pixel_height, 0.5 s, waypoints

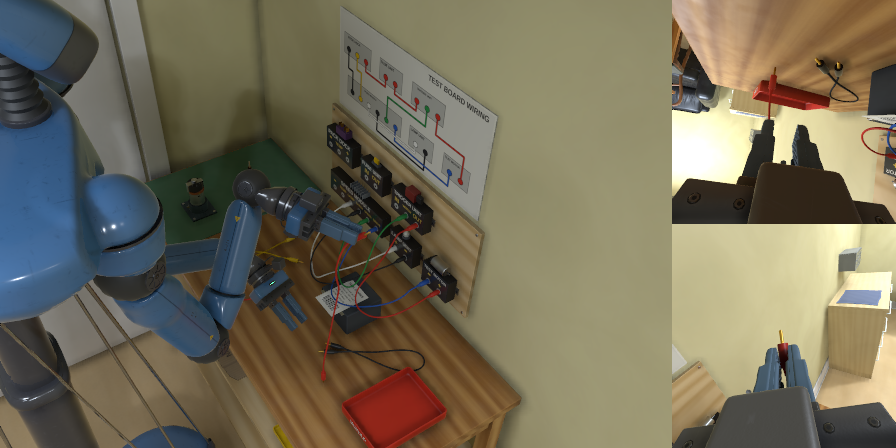R 36 926 975, 90 17 -41, -42 0 -91, 10. L -90 1320 1081, 63 51 -59, 68 0 73, 22. Base. Camera 1437, 0 68 73, 100 0 0

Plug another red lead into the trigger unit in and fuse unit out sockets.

R353233510500500500490 L297322117499500499500 B500500500
